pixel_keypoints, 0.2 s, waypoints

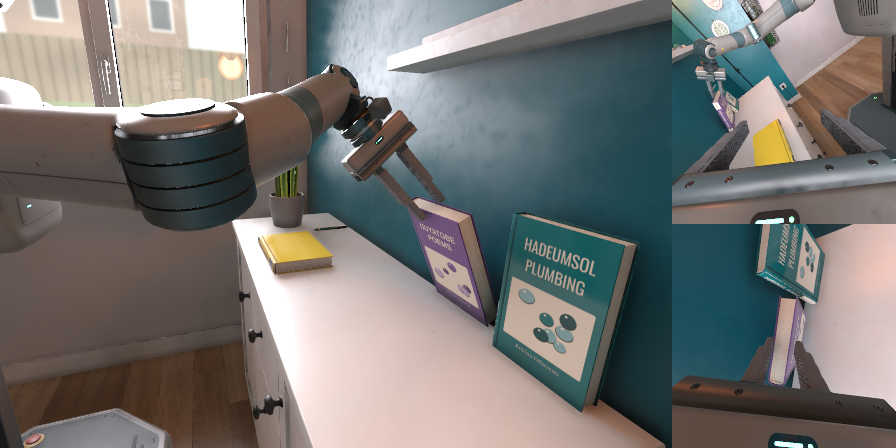R 169 -35 638, 67 71 23, -71 70 -8, 38. L -336 -186 1034, 28 63 -72, -91 41 0, 128. Camera 361, 2 -96 -27

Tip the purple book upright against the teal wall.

R560391511617442498591482498 L385378500365421500409390500
